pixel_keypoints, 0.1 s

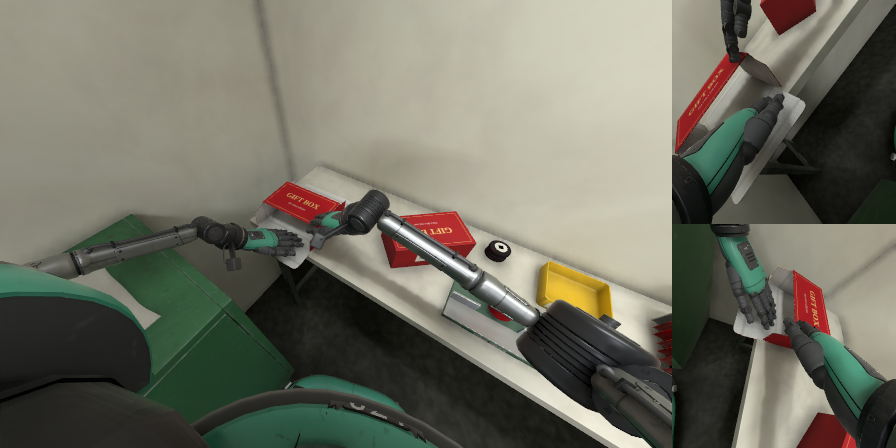R -1 61 601, 7 69 72, -58 -56 59, 30, tips 55 104 74, 27 144 97, 3 155 100, -17 145 97, -40 123 86. L -193 111 677, -1 67 74, -83 40 -38, 29, tips 55 -104 74, 27 -144 97, 1 -151 105, -18 -145 97, -40 -123 86. Base. Head 15 45. Camera 1354, -2 -66 -75

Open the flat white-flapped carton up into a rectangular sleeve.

R504489495512545498502531489t500500500i499500501m502495505r500500500l500501499 L436527485437569485447561479t500500500i500500500m507514512r500500500l500499499 B500500500
